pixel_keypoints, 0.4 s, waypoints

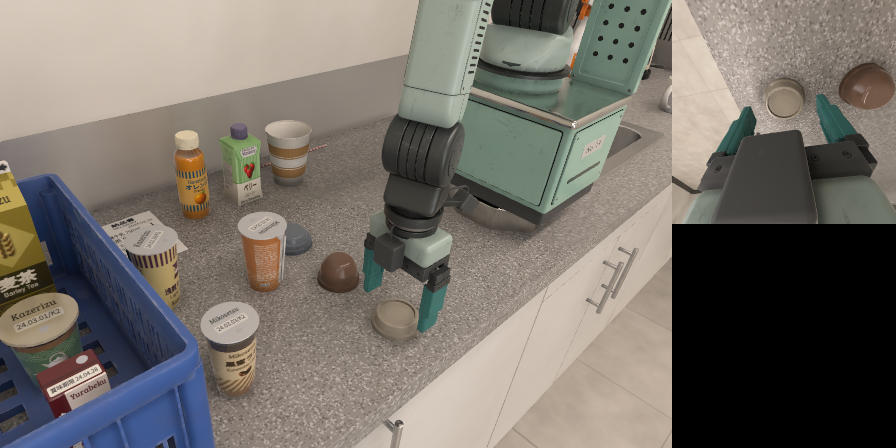R 85 102 662, -5 83 56, -66 -44 60, 88. Camera 492, 5 -83 -56

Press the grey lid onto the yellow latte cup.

R570530526
